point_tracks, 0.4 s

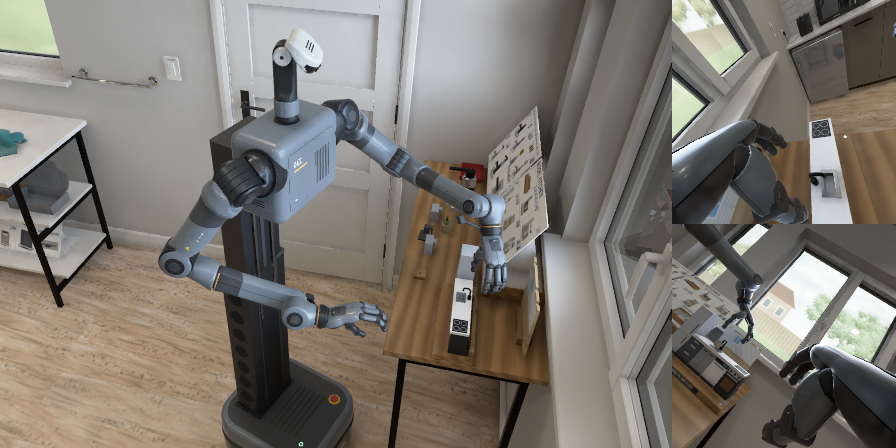R 101 285 1619, 70 58 43, 72 -55 -44, 63, tips 17 7 124, 27 86 125, 6 86 125, -16 86 121. L 439 164 1765, -16 79 59, -27 -61 74, 80, tips 17 -2 124, 28 -97 125, 6 -98 124, -17 -97 121. Base. Camera 2240, 2 -80 -61
0: (341.2, 303.1, 1.568)
1: (360.2, 332.3, 1.638)
2: (382.4, 318.3, 1.601)
3: (0.017, 0.007, 0.124)
4: (0.027, 0.086, 0.125)
5: (0.006, 0.086, 0.125)
6: (-0.016, 0.086, 0.121)
10: (492.6, 247.0, 1.694)
11: (472.5, 266.2, 1.802)
12: (487.5, 288.6, 1.728)
13: (0.017, -0.002, 0.124)
14: (0.028, -0.097, 0.125)
15: (0.006, -0.098, 0.124)
16: (-0.017, -0.097, 0.121)
base: (0.000, 0.000, 0.000)

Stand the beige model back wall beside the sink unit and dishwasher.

0: (341.3, 303.1, 1.568)
1: (360.2, 332.4, 1.637)
2: (382.4, 318.4, 1.601)
3: (0.017, 0.006, 0.124)
10: (509.3, 241.6, 1.683)
11: (488.9, 268.2, 1.767)
12: (504.2, 280.5, 1.725)
13: (0.017, -0.019, 0.123)
14: (0.026, -0.077, 0.125)
15: (0.006, -0.078, 0.124)
16: (-0.015, -0.079, 0.121)
